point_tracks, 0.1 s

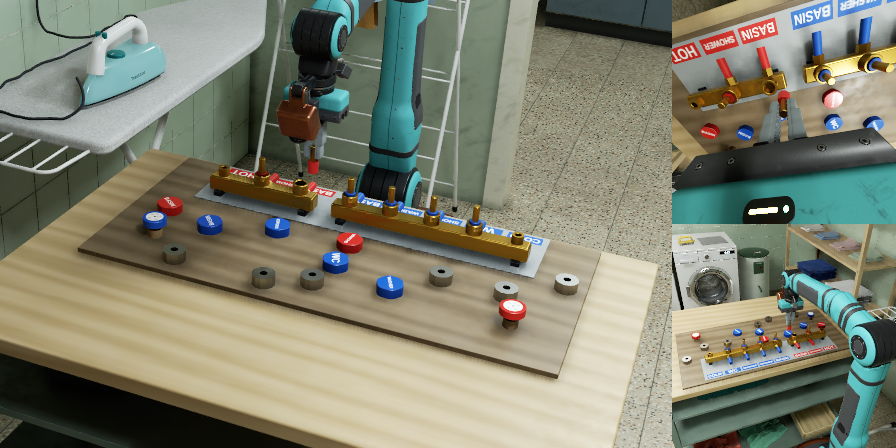R -41 -135 2009, -5 88 48, 93 22 -29, 10. Base. Camera 1004, 6 -87 -48
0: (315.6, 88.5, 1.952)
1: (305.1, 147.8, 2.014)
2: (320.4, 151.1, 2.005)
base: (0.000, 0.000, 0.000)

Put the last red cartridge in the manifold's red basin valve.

0: (304.2, 90.2, 1.970)
1: (296.2, 149.4, 2.030)
2: (306.4, 151.6, 2.024)
